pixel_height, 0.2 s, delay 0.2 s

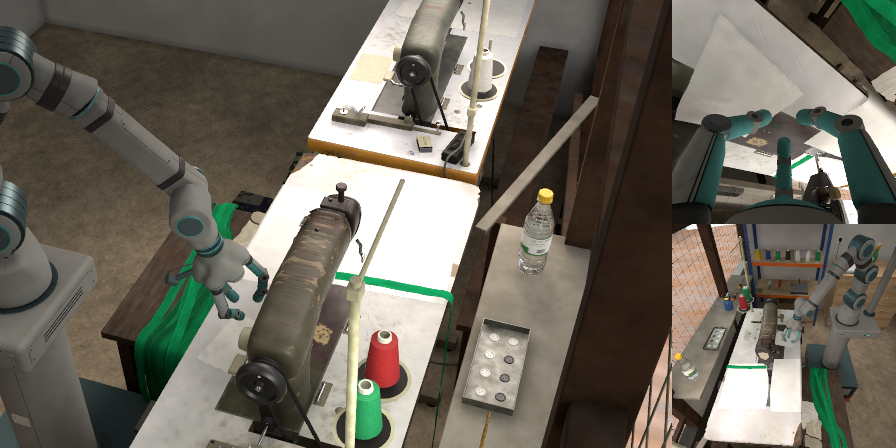R -183 1383 1332, 29 95 9, 21 -15 97, 42, tips 0 -31 179, 27 15 179, -26 16 179. Camera 1454, 1 66 75, 100 -1 0

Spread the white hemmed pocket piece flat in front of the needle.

R242302065500500499501t500500500i500500500m500500500
